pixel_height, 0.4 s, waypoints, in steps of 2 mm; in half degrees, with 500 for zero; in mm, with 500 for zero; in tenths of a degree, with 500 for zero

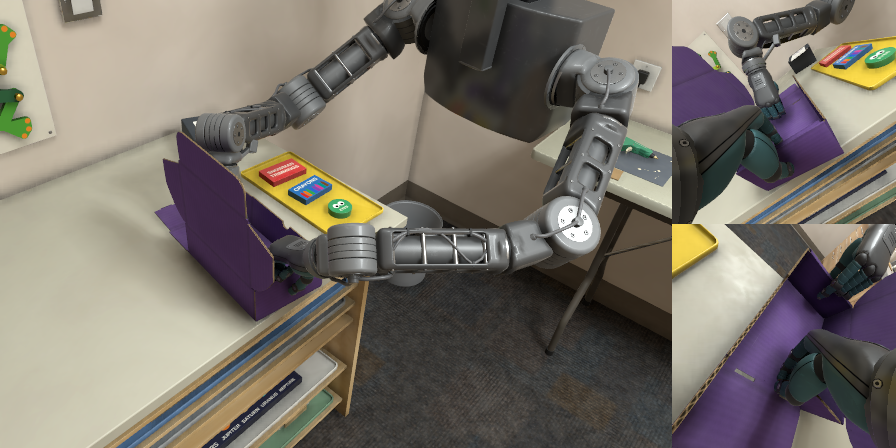R -174 743 876, -35 93 10, 53 29 -80, 0, tips 17 38 122, 20 50 120, 4 51 121, -13 56 122. L -32 708 732, -17 98 11, 71 20 -68, 6, tips 14 -32 124, 15 -62 126, 7 -42 67, -10 -40 66. Base. Camera 1577, 5 61 79, 100 -8 0

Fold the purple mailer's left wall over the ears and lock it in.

R222243411501500499500t502528486i500493497m500500500r500500500 L289284430501500495505t501502500i500498500m499494519r500500500 B500500500
